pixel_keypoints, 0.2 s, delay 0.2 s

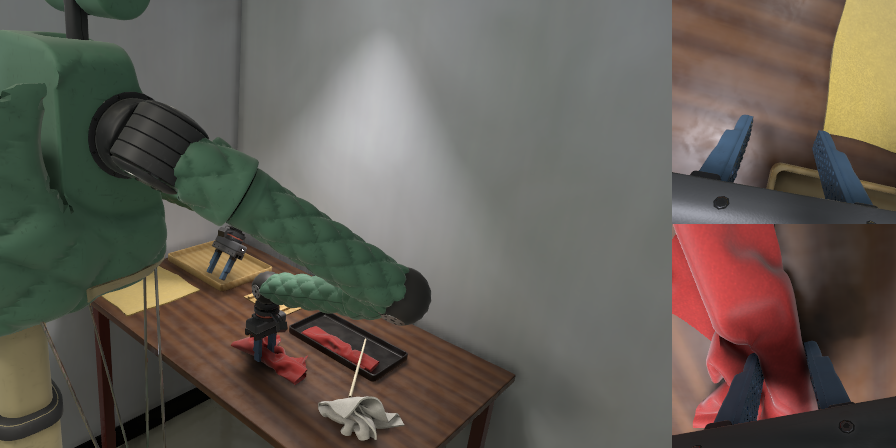R -202 365 1625, -9 93 35, -66 21 -72, 37. L -400 164 1935, -43 90 -9, -76 -31 57, 55. Base. Camera 957, 9 -93 -35

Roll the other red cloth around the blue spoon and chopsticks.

R428640499432691497419700501 L397523500 B500500500
